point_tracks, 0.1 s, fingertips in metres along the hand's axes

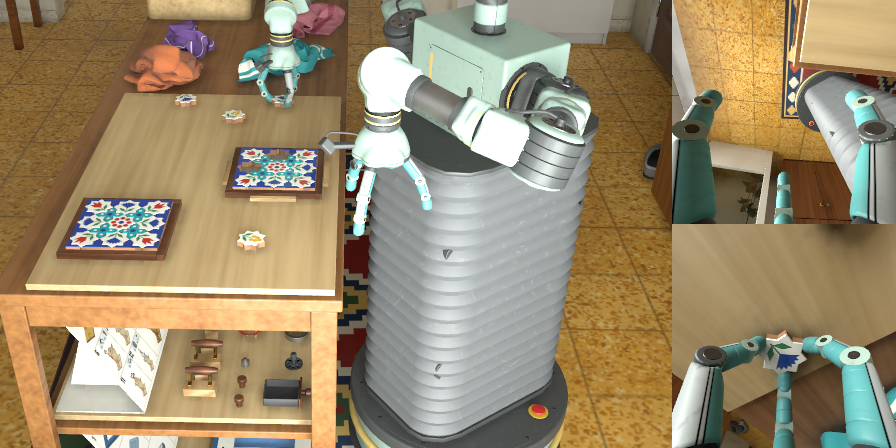R -140 -331 2338, -2 84 54, -43 -49 76, 45, tips 0 -31 147, 26 16 146, -26 16 146. L 73 -34 1523, -1 84 54, -56 -45 69, 142, tips 0 82 147, 71 -41 147, -71 -41 147. Base. Camera 1018, 1 -84 -54
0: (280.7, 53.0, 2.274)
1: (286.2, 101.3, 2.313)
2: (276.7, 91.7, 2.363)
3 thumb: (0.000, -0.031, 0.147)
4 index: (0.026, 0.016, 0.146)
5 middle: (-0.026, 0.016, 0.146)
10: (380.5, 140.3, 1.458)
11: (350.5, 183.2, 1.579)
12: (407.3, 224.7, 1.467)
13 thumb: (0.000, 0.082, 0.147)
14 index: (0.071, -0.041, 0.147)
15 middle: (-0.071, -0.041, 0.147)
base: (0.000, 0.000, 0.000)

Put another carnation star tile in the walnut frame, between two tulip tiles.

0: (280.6, 51.9, 2.272)
1: (285.0, 99.1, 2.317)
2: (277.7, 91.7, 2.355)
3 thumb: (0.000, -0.024, 0.145)
4 index: (0.019, 0.011, 0.144)
5 middle: (-0.020, 0.012, 0.145)
10: (380.6, 140.2, 1.458)
11: (350.6, 183.1, 1.579)
12: (407.5, 224.6, 1.467)
